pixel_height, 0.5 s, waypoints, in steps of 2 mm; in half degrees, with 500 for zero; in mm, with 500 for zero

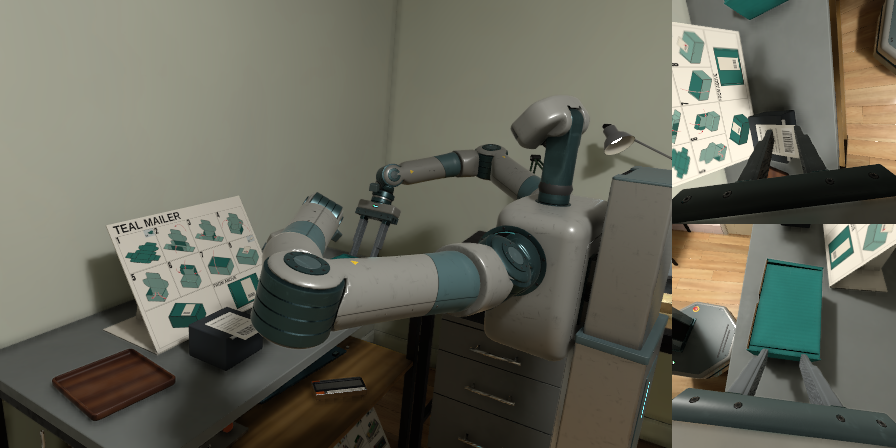R 107 502 1479, -28 89 -36, -79 0 61, 59. L -122 464 1008, -40 86 30, 74 50 -45, 38. Camera 1369, 1 27 96, 100 -5 0

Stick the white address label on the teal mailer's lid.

R362259426502499499501 L256311452498497505500
